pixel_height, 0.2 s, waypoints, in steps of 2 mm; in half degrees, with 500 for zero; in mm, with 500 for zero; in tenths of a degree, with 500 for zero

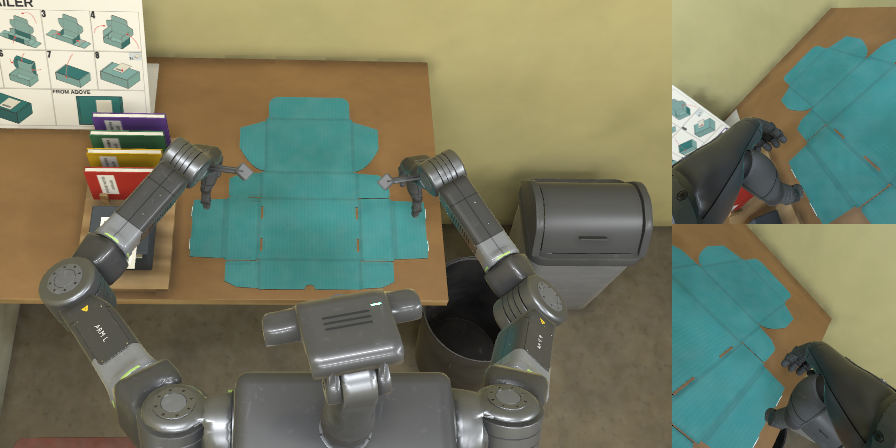R 236 1543 936, 3 99 -13, -19 13 97, 67, tips 15 6 124, 21 88 126, 4 88 125, -12 89 122, -27 91 109. L -174 1496 916, -2 99 -12, -12 -12 -98, 67, tips 15 -6 124, 21 -88 126, 4 -88 125, -12 -89 122, -27 -91 109. Base. Camera 2420, 5 87 49, 100 -5 0

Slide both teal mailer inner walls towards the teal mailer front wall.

R408196432500501500501t500499500i500500500m500500500r500500500l500500500 L210190437499502500501t500501500i500500500m500501500r500499500l500500500 B500500500
